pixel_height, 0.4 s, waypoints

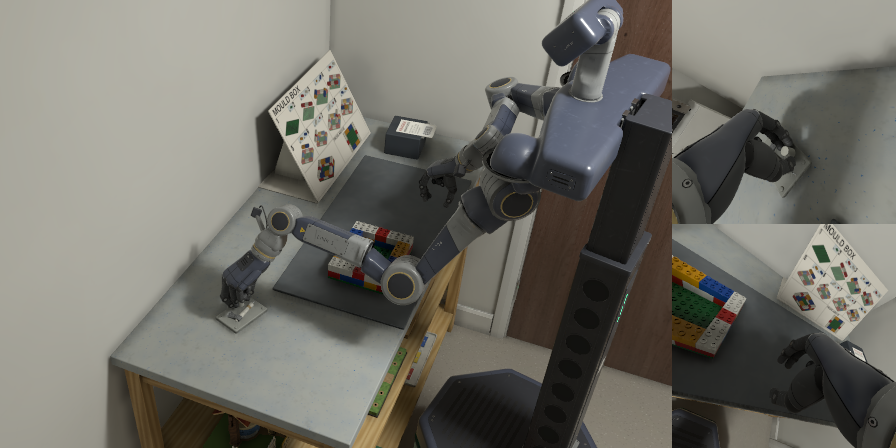R 299 1159 1594, -1 100 -1, -83 0 56, 40, tips 15 20 124, 24 75 126, 6 74 125, -10 40 66, -21 39 60. L -192 1240 1287, 0 100 0, 88 0 48, 16, tips 15 -31 124, 24 -62 126, 6 -62 125, -10 -40 66, -21 -39 59. Base. Camera 1269, 2 62 79, 100 -3 0

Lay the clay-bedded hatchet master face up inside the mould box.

R436198111500500500501t500500500i500500500m500500500r500500500l501500500 L239297029500500500484t500495499i500506500m500504499r500500499l500500500 B500500500
